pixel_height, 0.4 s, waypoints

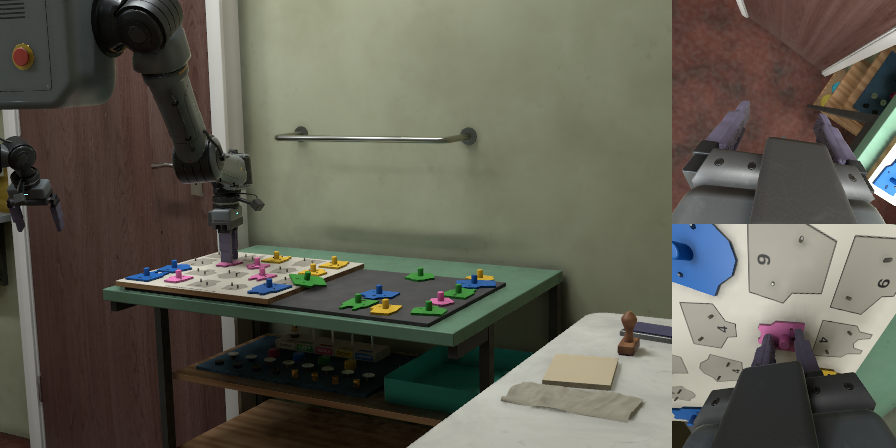R -280 459 2410, 0 100 0, 23 0 97, 30. L -757 372 2448, 6 91 42, 99 0 -14, 94. Base. Camera 503, 0 16 99, 100 3 0

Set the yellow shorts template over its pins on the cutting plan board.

R234248064500517500500 B500500500
